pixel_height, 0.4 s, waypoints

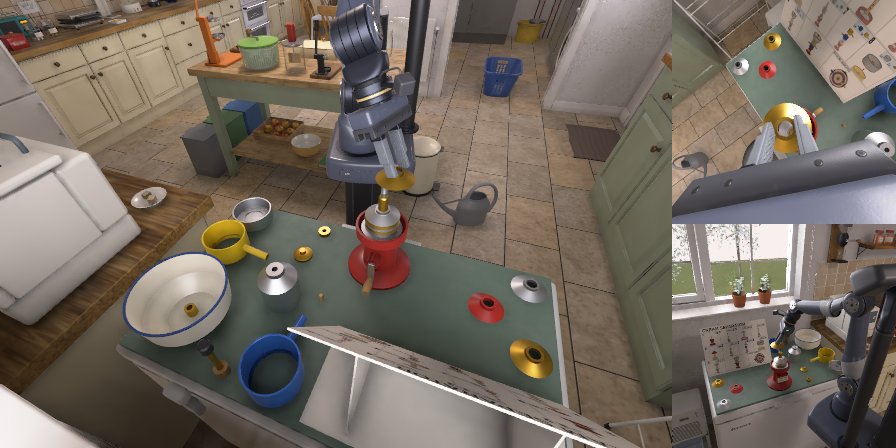R 98 329 491, 32 90 -29, -67 0 -74, 29. Base. Camera 645, -3 69 72, 100 5 0

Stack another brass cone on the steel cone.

R385168304500500501471
